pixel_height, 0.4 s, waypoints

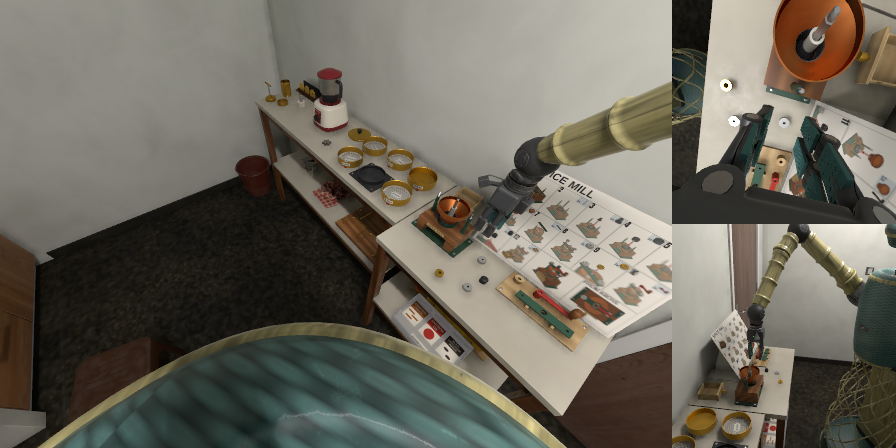R 442 567 475, 0 100 1, 81 0 59, 39. Camera 729, 0 77 64, 100 0 0

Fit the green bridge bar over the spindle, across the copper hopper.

R531262143499500500500
